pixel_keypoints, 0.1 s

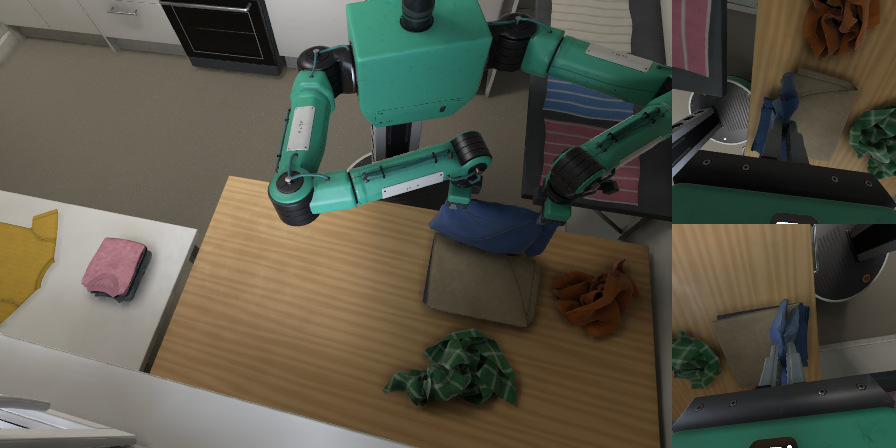R 295 -55 1067, 9 43 90, 23 -89 40, 8. L 495 -16 1027, 10 43 90, -24 89 -40, 7. Base. Camera 1984, -9 -43 -90

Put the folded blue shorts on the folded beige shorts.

R623442509614484510615474507 L719466509700507510701496507 B500500500
